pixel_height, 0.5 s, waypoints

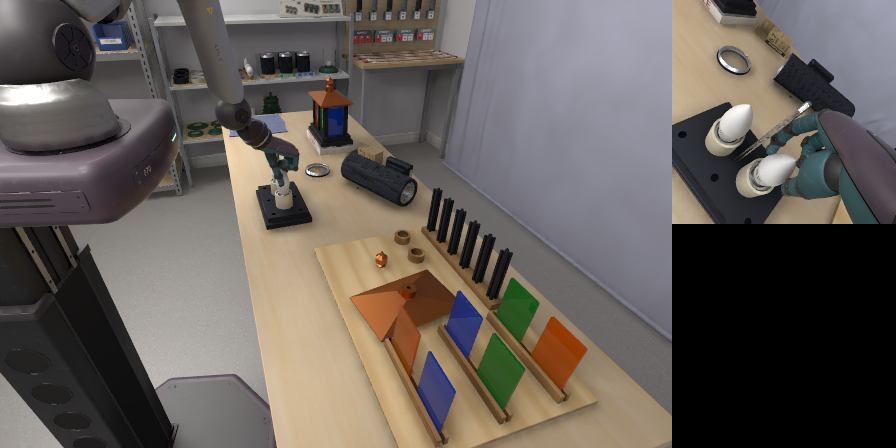R -141 457 888, 1 100 3, 76 -3 65, 6, tips -3 32 124, 33 62 125, 7 45 70, -10 42 61, -22 41 56. Base. Camera 578, 0 56 83, 100 -1 0

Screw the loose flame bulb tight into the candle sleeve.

R281176122500500500494t512505500i491494498m500500499r500500500l501500499 B500500500
